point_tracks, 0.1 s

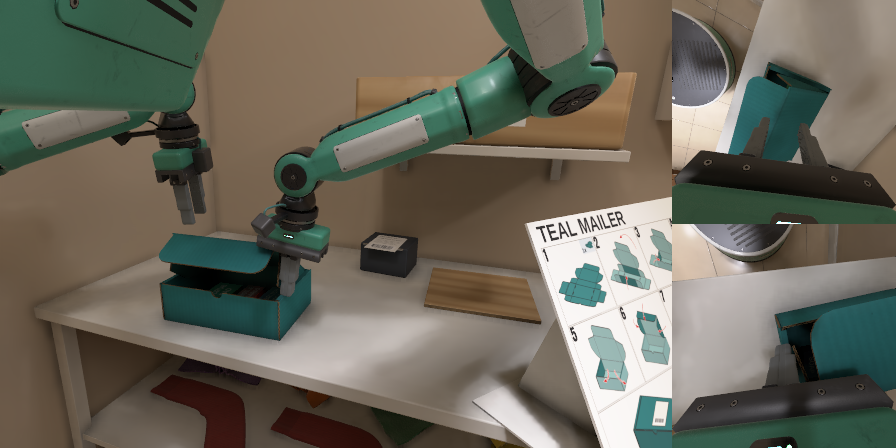R -84 111 699, -15 92 35, -95 -24 22, 0. L -255 -22 719, 4 91 40, 9 -41 91, 40. Base. Camera 377, 2 -97 -26
0: (294.3, 222.9, 0.656)
1: (292.0, 288.1, 0.696)
2: (281.4, 285.0, 0.701)
10: (179.6, 144.6, 0.671)
11: (199.6, 204.9, 0.746)
12: (185.9, 217.6, 0.692)
base: (0.000, 0.000, 0.000)

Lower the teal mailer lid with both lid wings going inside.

0: (294.8, 226.5, 0.658)
1: (292.8, 291.5, 0.697)
2: (282.3, 288.4, 0.702)
10: (190.7, 151.1, 0.660)
11: (216.7, 207.1, 0.753)
12: (187.2, 229.0, 0.669)
